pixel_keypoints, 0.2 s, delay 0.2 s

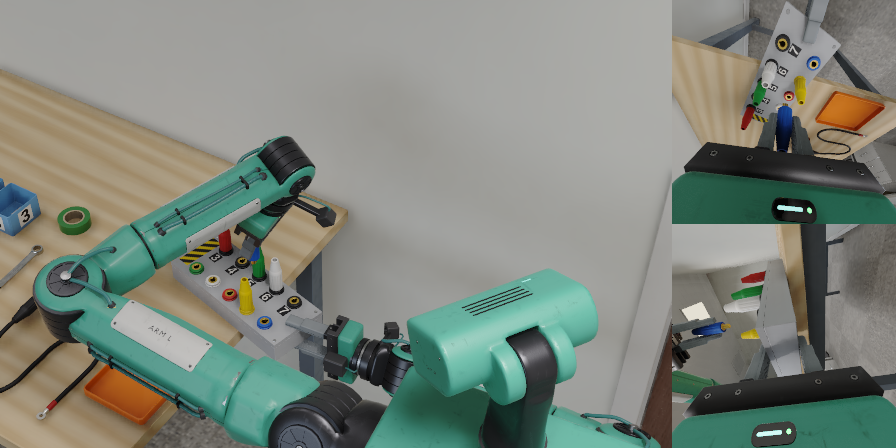R -71 184 1896, -90 -29 33, 1 74 67, 40. L -140 36 1840, -30 59 75, -45 60 -66, 21. Camera 1438, 0 -74 -68

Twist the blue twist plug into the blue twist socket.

R521694500457643501458672498 L444543496423607503431597495
